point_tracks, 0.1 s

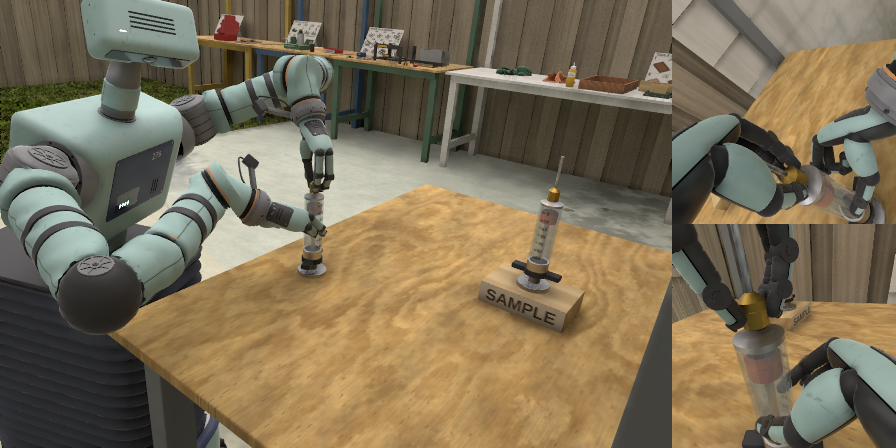R -44 11 956, 37 32 87, 86 24 -45, 17, tips 12 19 104, 12 59 105, 6 38 52. L -38 -70 925, -6 93 37, -55 -34 76, 10, tips 13 -27 104, 20 -50 105, 5 -49 105. Base. Camera 480, 5 -92 -39
0: (281.4, 206.8, 0.852)
1: (302.8, 226.5, 0.965)
2: (319.7, 231.5, 0.948)
3: (0.012, 0.019, 0.104)
4: (0.012, 0.059, 0.105)
5: (0.006, 0.038, 0.052)
10: (317.2, 116.9, 0.881)
11: (309.7, 181.6, 0.937)
12: (318.4, 186.2, 0.914)
13: (0.013, -0.027, 0.104)
14: (0.020, -0.050, 0.105)
15: (0.005, -0.049, 0.105)
base: (0.000, 0.000, 0.000)

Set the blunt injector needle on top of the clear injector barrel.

0: (281.6, 207.2, 0.852)
1: (306.4, 228.0, 0.962)
2: (316.3, 230.9, 0.952)
3: (0.014, 0.051, 0.091)
4: (0.018, 0.029, 0.092)
10: (319.2, 118.0, 0.882)
11: (314.2, 183.0, 0.935)
12: (314.8, 186.4, 0.917)
13: (0.014, -0.040, 0.100)
14: (0.018, -0.041, 0.102)
15: (0.005, -0.045, 0.104)
